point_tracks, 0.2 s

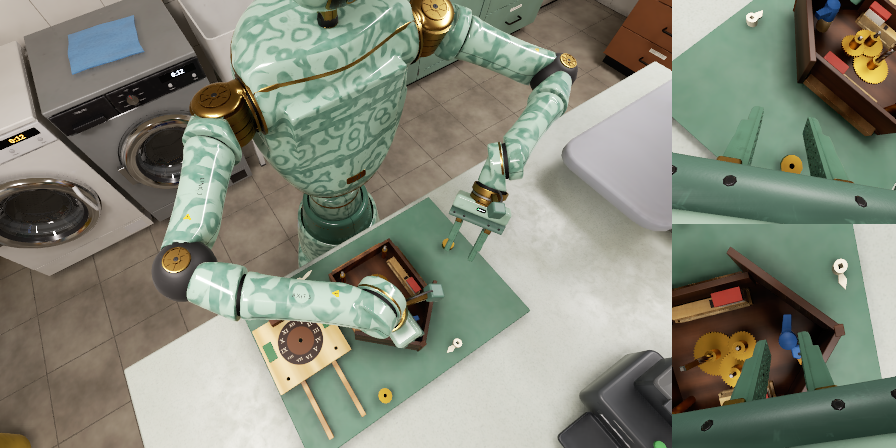R 139 189 692, 39 31 87, 49 72 -48, 29. L 275 58 757, -26 87 42, -88 -40 27, 42. Base. Camera 808, -7 -47 -88
0: (388.8, 311.2, 0.588)
1: (396.6, 306.3, 0.703)
2: (411.0, 327.1, 0.680)
10: (483.7, 200.5, 0.706)
11: (446.0, 243.3, 0.766)
12: (473.2, 255.0, 0.749)
base: (0.000, 0.000, 0.000)

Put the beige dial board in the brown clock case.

0: (373.2, 302.4, 0.584)
1: (388.2, 302.0, 0.696)
2: (396.6, 325.7, 0.671)
10: (483.4, 200.5, 0.706)
11: (445.7, 243.2, 0.766)
12: (472.9, 254.9, 0.749)
